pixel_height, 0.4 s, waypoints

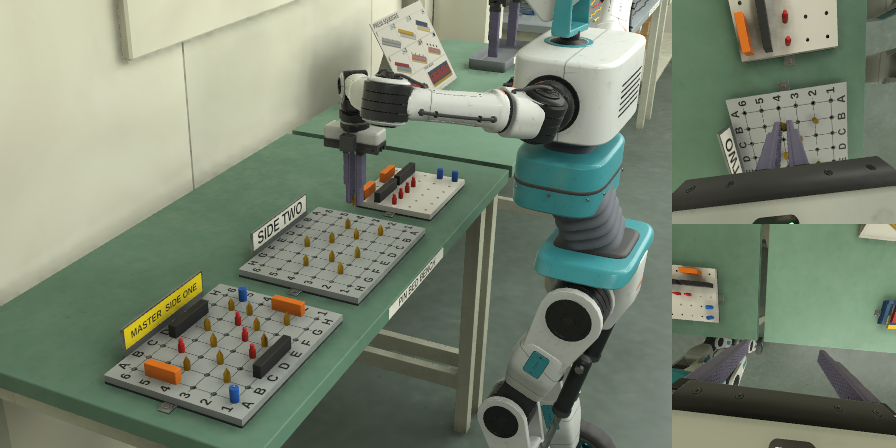R 440 577 2348, 0 100 0, 50 0 87, 128. L 38 786 1823, 0 100 0, 89 0 -45, 10. Base. Camera 856, 0 42 91, 100 1 0

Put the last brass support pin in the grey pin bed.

R501046279500500500500 L311218070500500500490 B500500500
